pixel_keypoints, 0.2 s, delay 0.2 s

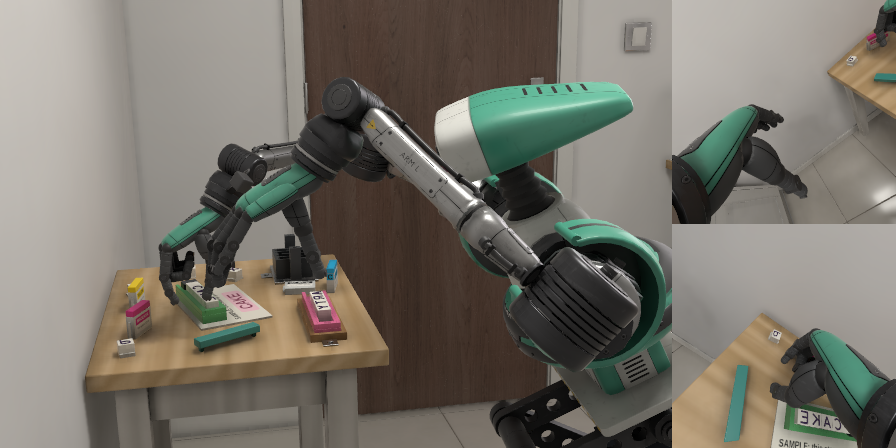R -229 110 1355, 9 99 7, -96 10 -25, 20, tips 15 22 124, 15 72 126, 6 43 74, -10 41 66, -21 39 60. L -79 57 1032, 3 97 23, 100 -4 3, 96, tips 15 12 123, 21 -106 124, 4 -106 125, -13 -107 122, -28 -104 102. Camera 501, -3 -97 -24

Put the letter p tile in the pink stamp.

R294521457312632470289637469t500500500i500500500m500500500l500500500 L429423500482567500385573500
